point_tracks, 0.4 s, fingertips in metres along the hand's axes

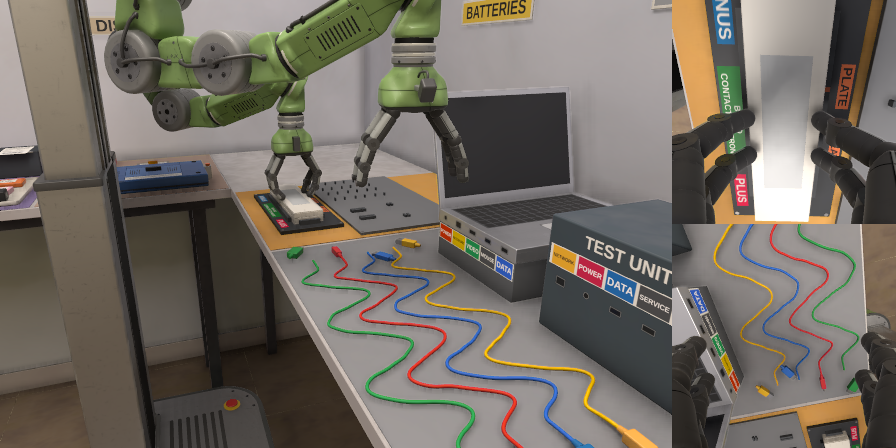R 107 -75 736, 1 95 33, -99 5 -11, 126, tips 18 -74 147, 18 74 147, -18 74 147, -18 -74 147. L -99 -77 1188, 1 95 32, 94 -12 31, 47, tips 18 30 146, 18 -32 146, -18 -32 146, -18 33 147. Base. Camera 356, -1 -95 -33
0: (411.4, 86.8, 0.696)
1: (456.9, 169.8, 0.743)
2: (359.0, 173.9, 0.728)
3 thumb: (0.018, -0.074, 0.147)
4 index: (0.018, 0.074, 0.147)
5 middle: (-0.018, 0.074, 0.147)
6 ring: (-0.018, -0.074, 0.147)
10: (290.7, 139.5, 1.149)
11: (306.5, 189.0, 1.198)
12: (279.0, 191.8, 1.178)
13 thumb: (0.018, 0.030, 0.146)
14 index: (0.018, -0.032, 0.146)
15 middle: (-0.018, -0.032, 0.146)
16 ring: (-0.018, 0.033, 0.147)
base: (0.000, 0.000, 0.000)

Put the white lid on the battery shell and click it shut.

0: (410.8, 86.4, 0.696)
1: (456.4, 169.5, 0.743)
2: (358.4, 173.5, 0.728)
10: (290.3, 146.0, 1.154)
11: (303.1, 195.4, 1.201)
12: (281.7, 197.6, 1.185)
13 thumb: (0.018, 0.016, 0.142)
14 index: (0.018, -0.009, 0.140)
15 middle: (-0.018, -0.010, 0.140)
16 ring: (-0.018, 0.008, 0.140)
